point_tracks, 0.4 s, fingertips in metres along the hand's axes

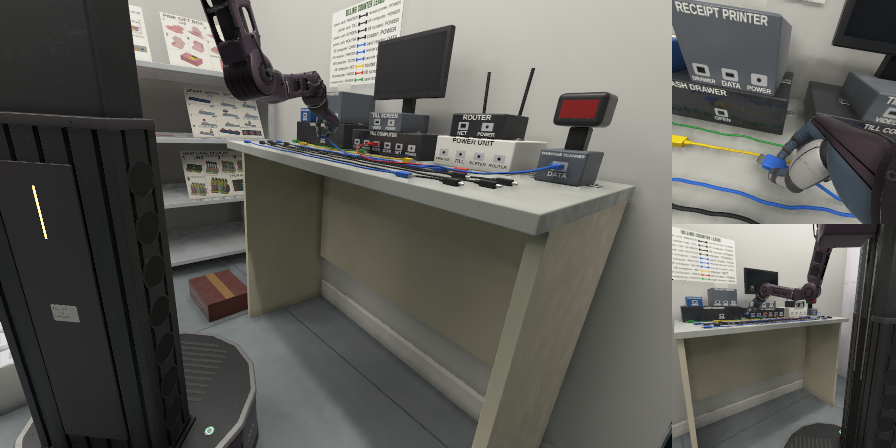R -43 -307 1058, -27 65 71, 90 -8 42, 6, tips 13 25 104, 13 51 105, 5 37 55, -8 34 49, -18 34 44. Base. Camera 939, 6 -95 -31
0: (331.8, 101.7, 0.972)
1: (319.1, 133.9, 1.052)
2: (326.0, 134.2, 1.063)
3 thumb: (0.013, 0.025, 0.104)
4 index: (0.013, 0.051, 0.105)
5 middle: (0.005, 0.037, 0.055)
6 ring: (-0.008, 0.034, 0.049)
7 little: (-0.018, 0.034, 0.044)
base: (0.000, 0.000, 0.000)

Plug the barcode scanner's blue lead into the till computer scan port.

0: (335.9, 94.6, 0.927)
1: (328.9, 129.1, 1.017)
2: (334.9, 129.4, 1.019)
3 thumb: (0.015, 0.040, 0.100)
4 index: (0.015, 0.037, 0.100)
5 middle: (0.005, 0.038, 0.053)
6 ring: (-0.008, 0.035, 0.048)
7 little: (-0.018, 0.035, 0.043)
